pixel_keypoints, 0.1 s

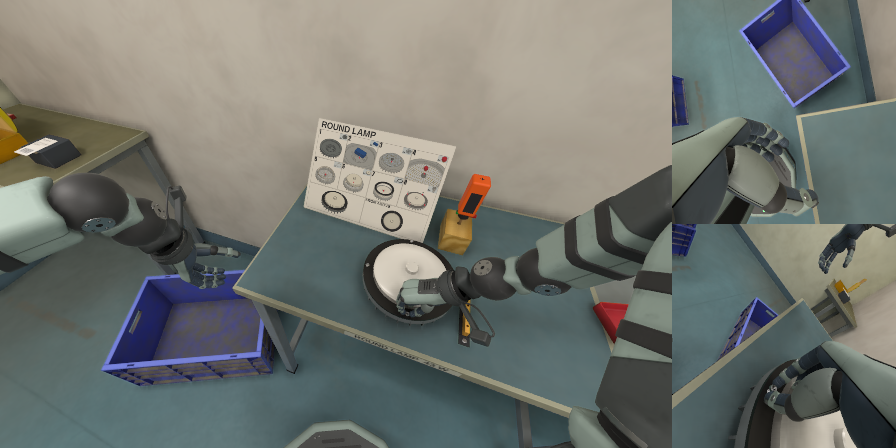R 160 194 568, -4 68 74, -95 -25 18, 1, tips 12 30 104, 13 50 106, 6 37 61, -8 34 54. L -229 84 542, 69 21 69, 64 -62 -45, 56, tips 13 -5 104, 17 -74 105, 3 -74 105, -11 -74 102. Base. Camera 1455, 0 -68 -73

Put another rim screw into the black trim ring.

R587589501577633499564626501t500498500i500502500m500500500r500500500 L325548500398544502384571497t500500500i501499500m500500500r500500500 B500500500
